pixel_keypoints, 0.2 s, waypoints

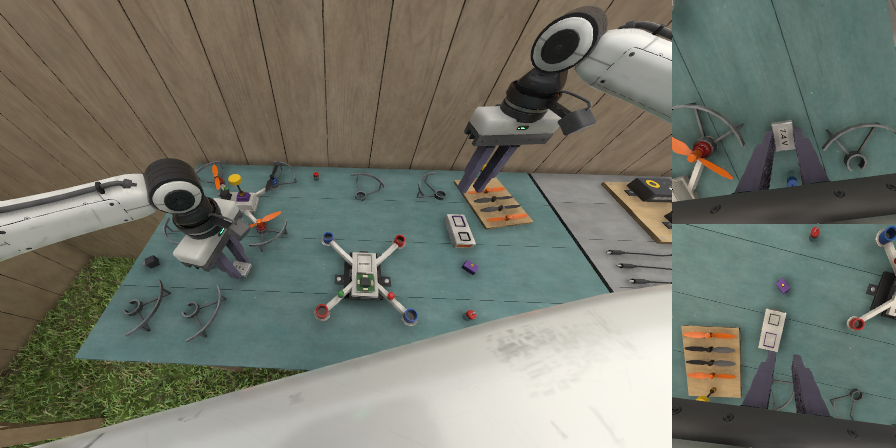R 303 -86 501, 0 60 80, -100 4 -3, 25. L -229 100 526, 0 59 81, -22 78 -58, 29. Base. Camera 514, 0 -60 -80

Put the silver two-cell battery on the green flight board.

R665369500 L392511457406566471417544459 B500500500
